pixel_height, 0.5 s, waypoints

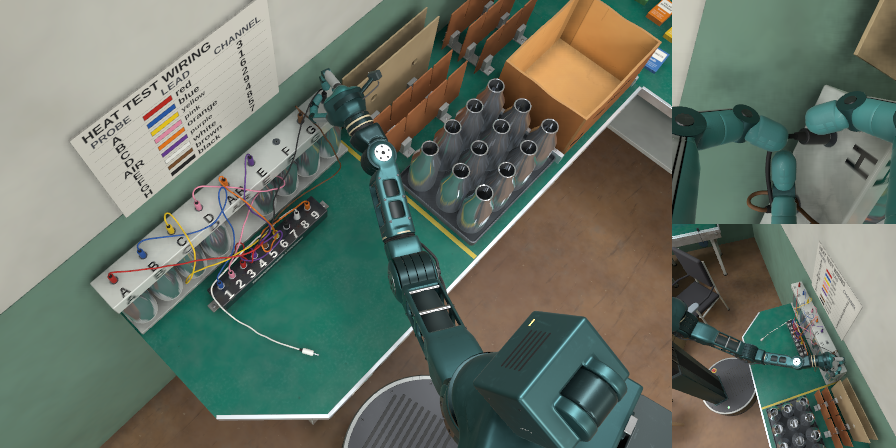R -20 1227 856, -44 45 78, 23 89 -39, 22, tips 0 -7 130, 22 13 135, -22 13 135. Base. Camera 1505, 1 92 39, 100 -1 0

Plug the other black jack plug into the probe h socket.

R321084279500499501504t500486506i496498501m503498501 B500500501
